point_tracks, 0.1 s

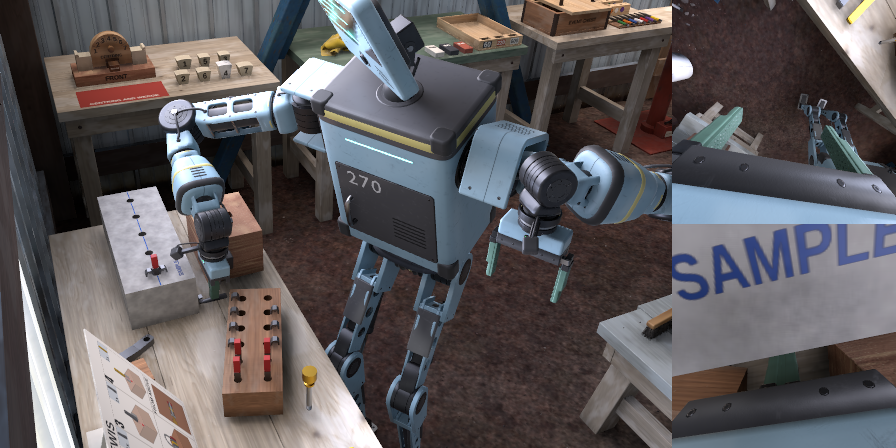R -301 171 1644, -9 81 57, -43 -55 71, 0. L 331 100 1175, -3 83 56, -81 -35 47, 110. Base. Camera 1095, 3 -83 -56
0: (212.5, 253.9, 1.575)
1: (214.4, 294.6, 1.636)
2: (211.9, 289.5, 1.651)
10: (536.0, 223.4, 1.107)
11: (488.5, 265.6, 1.205)
12: (558.1, 294.1, 1.145)
base: (0.000, 0.000, 0.000)

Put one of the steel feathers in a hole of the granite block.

0: (213.7, 252.9, 1.575)
1: (214.0, 294.0, 1.635)
2: (211.6, 288.9, 1.649)
10: (536.0, 223.5, 1.107)
11: (488.5, 265.6, 1.205)
12: (558.0, 294.2, 1.145)
